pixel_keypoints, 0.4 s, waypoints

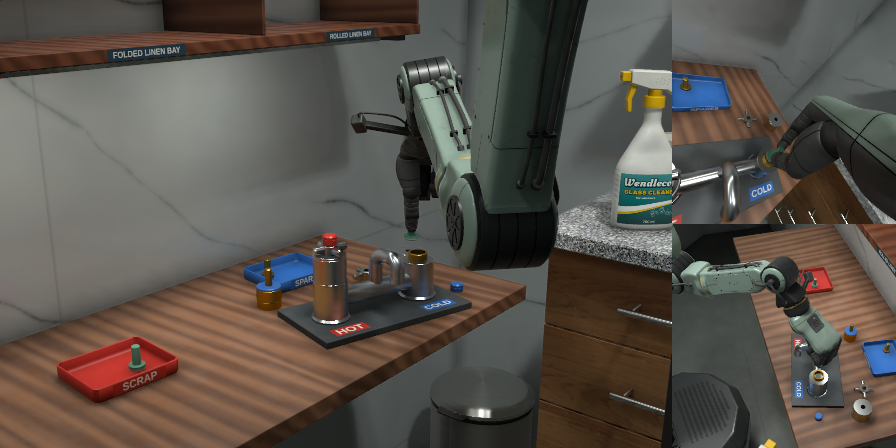R 126 -9 1316, 1 96 29, 13 -29 95, 0, tips 23 42 148, 22 67 150, 8 54 76, -14 52 67. Camera 517, -1 -96 -29

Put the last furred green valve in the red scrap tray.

R539361462537478463539473463t501512496i502488496m500500500r500500500
